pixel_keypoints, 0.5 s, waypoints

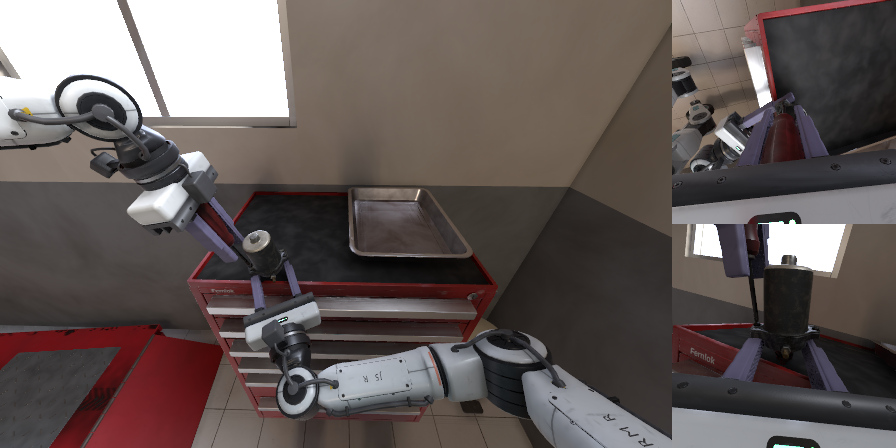R -150 89 510, -38 -64 67, 93 -28 26, 55. L -198 44 429, 21 66 72, 1 -74 67, 32. Camera 388, 0 -83 -55

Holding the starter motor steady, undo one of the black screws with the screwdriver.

R441620479415553476445542476 L362482542399542506398555553
